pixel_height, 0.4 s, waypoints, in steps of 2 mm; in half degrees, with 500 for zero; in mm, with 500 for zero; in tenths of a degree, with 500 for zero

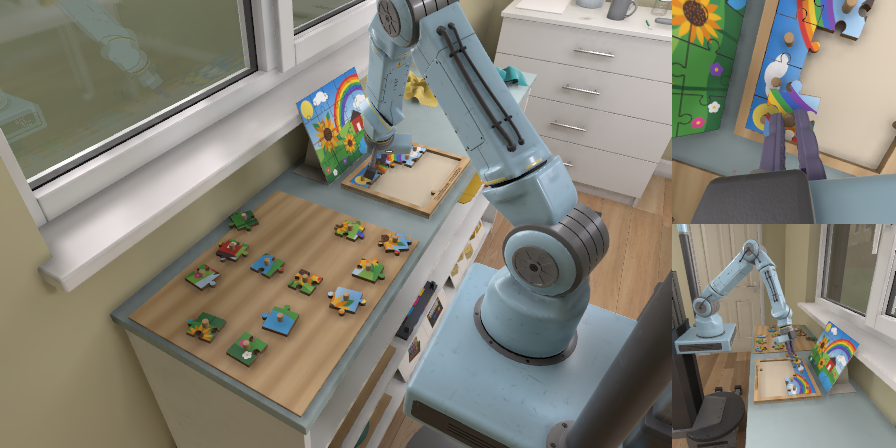R 104 623 1020, 3 89 46, 100 -1 -4, 10. Base. Camera 1504, 0 63 77, 100 0 0

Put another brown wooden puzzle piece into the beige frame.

R396149437501516500497 B500500500
